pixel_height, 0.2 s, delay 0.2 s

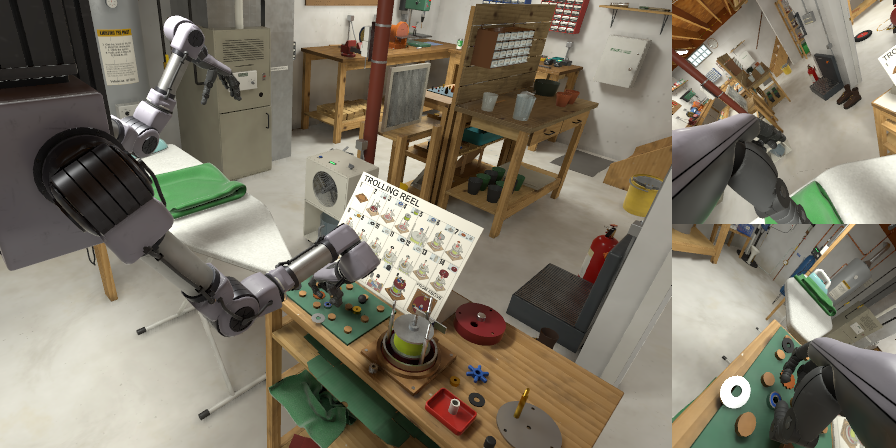R 33 783 920, 8 99 10, -69 -2 72, 12, tips 15 27 109, 23 66 110, 5 44 74, -11 40 66, -27 38 60. L -333 390 1388, 0 100 0, -73 0 -68, 96, tips 15 12 123, 26 -105 124, 5 -106 125, -16 -106 122, -40 -102 103. Base. Camera 805, 4 51 86, 100 -7 0

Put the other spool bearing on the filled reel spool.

R327305000501500500499t500500500i500499500m500500500r500500500l500500500 L220097415t500500500 B500500500
